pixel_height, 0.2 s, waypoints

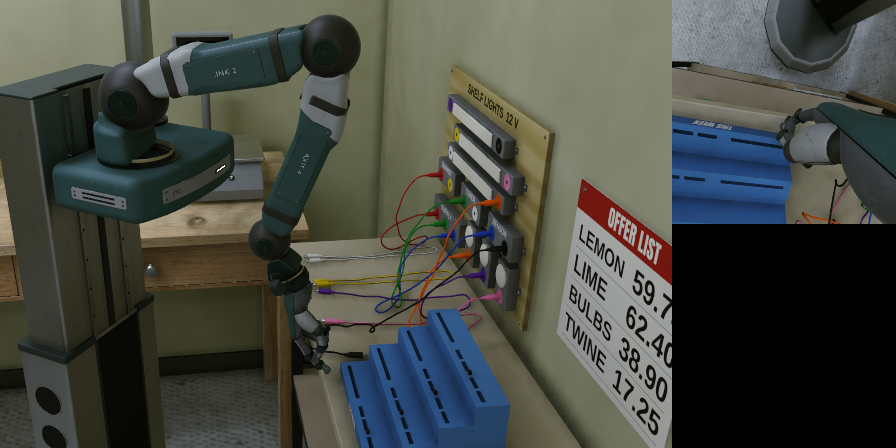R 23 772 1183, 85 45 -29, -37 88 28, 0, tips 33 78 94, 29 102 124, 5 41 64. Base. Camera 854, 1 41 91, 100 -2 0

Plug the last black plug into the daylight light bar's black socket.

R333336095511515492500t500500501i500507498m500500500 B500500500
